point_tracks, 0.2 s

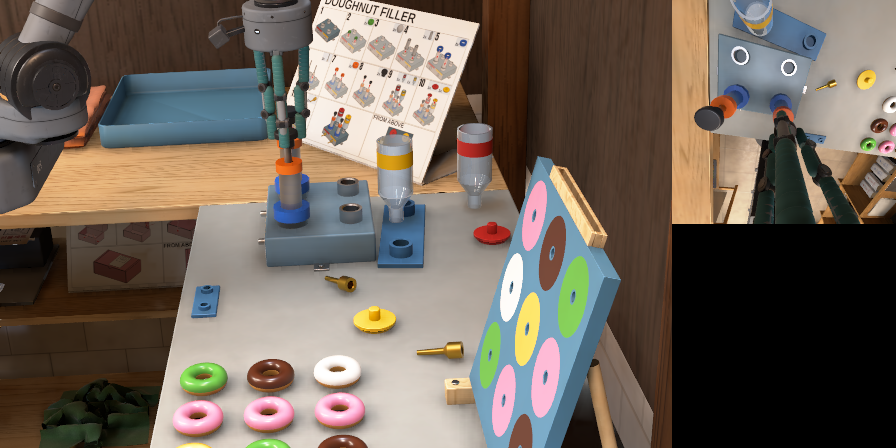R -76 -139 1695, 5 91 41, 84 19 -52, 34. Camera 764, -4 -91 -41
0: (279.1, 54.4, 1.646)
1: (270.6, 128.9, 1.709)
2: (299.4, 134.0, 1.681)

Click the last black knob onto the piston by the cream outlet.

0: (279.9, 64.7, 1.653)
1: (272.9, 139.2, 1.713)
2: (297.0, 143.6, 1.690)
